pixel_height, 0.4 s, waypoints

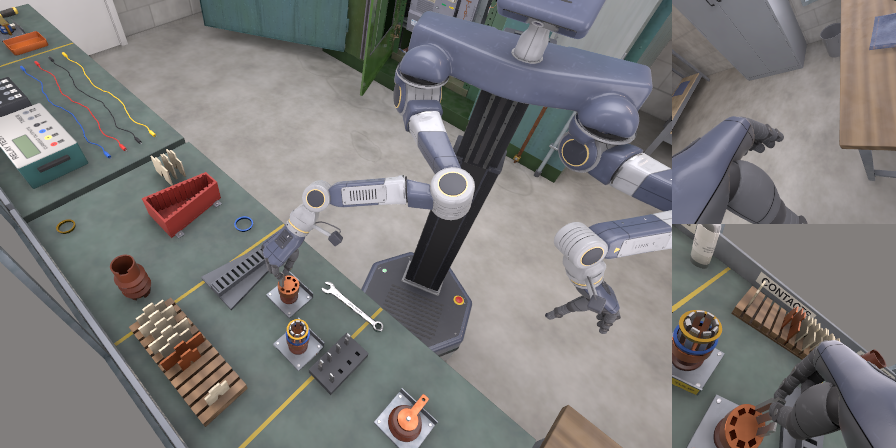R -85 903 549, -5 100 -4, -75 -7 -66, 0, tips 15 37 124, 17 54 125, 7 45 63, -10 42 56, -22 42 51. L 583 801 389, -9 99 -8, -98 -7 18, 96, tips 15 12 123, 21 -106 124, 4 -106 125, -13 -107 122, -28 -104 102. Base. Camera 1051, 5 78 62, 100 -6 0

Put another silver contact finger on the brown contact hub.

R281275138500500500500t501510497i502490496m500500500r500499501l500500500 L576320250500500500500 B500500500
